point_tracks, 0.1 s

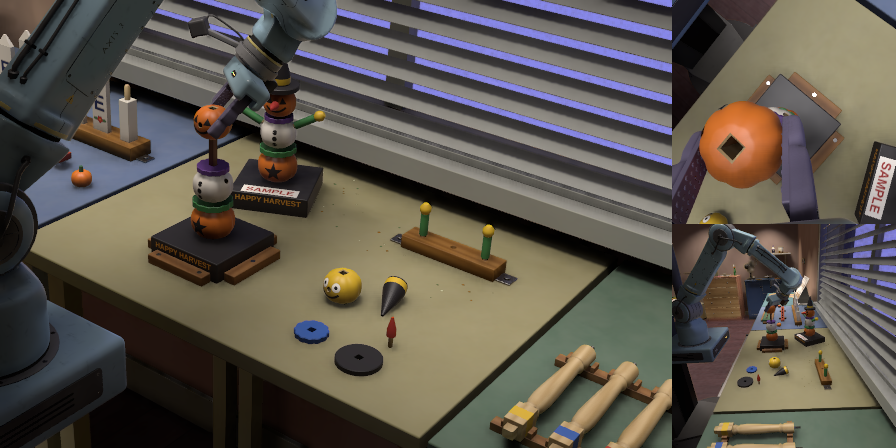R -177 -156 1586, -66 72 20, -25 -46 85, 51. Camera 817, 5 -88 -46
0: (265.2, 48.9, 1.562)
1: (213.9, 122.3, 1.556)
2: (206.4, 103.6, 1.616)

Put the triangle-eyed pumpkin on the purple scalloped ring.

0: (265.0, 56.4, 1.567)
1: (213.4, 128.2, 1.565)
2: (206.9, 111.9, 1.617)
